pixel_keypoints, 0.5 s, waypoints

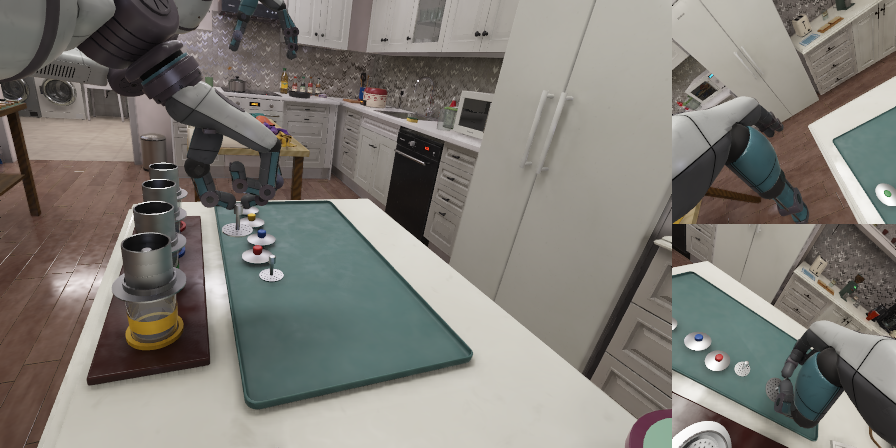R -134 -20 502, -10 92 39, 93 -5 35, 0, tips 24 43 133, 27 70 136, 9 55 84. L -178 -437 893, -11 91 39, -92 6 -39, 119, tips 22 14 152, 30 -130 154, 6 -130 154. Camera 353, 11 -91 -39

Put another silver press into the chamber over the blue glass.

R349285596344410587362410589t501504498i500495497m500501496 L429153500
